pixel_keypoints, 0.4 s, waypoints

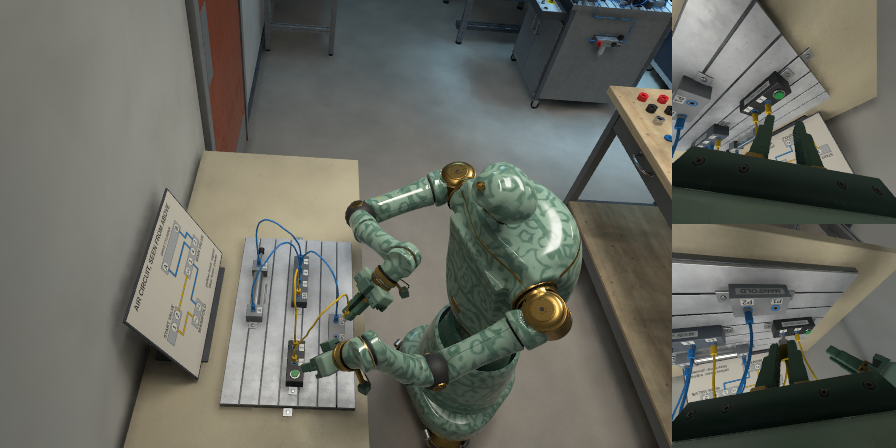R 35 237 1375, -65 71 27, 40 63 -67, 12. L -60 345 1268, -62 33 71, -69 18 -70, 28. Base. Camera 1324, 8 -67 -74

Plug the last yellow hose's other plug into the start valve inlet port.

R534607476504637493505646499 L522698466477723446491730445 B500500500
